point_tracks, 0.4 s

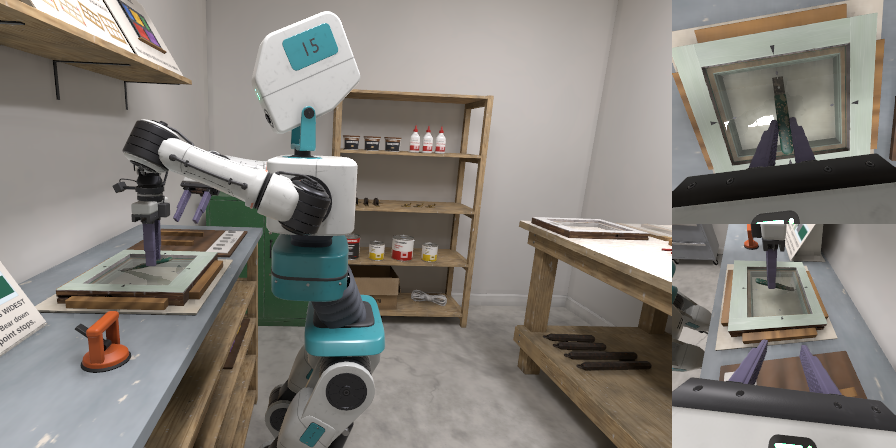R -504 -20 1347, -18 83 -52, -98 -9 20, 60. L -499 98 1092, -5 98 21, -5 -21 98, 22. Base. Camera 412, 4 -98 -21
0: (198.4, 189.1, 1.410)
1: (196.4, 218.2, 1.339)
2: (174.9, 216.2, 1.355)
10: (150.4, 215.8, 1.067)
11: (155.4, 256.5, 1.113)
12: (149.3, 261.1, 1.072)
base: (0.000, 0.000, 0.000)

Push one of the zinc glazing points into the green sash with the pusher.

0: (198.3, 189.2, 1.410)
1: (196.3, 218.2, 1.339)
2: (174.9, 216.2, 1.355)
10: (148.9, 216.1, 1.067)
11: (152.7, 258.0, 1.102)
12: (149.8, 260.2, 1.082)
